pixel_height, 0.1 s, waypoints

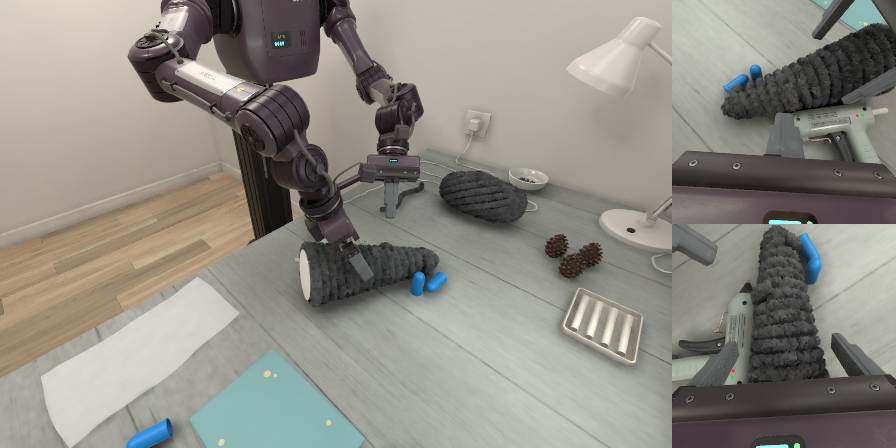R 31 379 438, 42 90 12, 28 0 -96, 110. L 113 358 540, -6 75 -66, -100 0 9, 0. Camera 473, -1 58 81, 100 1 0

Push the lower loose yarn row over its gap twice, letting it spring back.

R355253084500500500500 L391218106499501500501
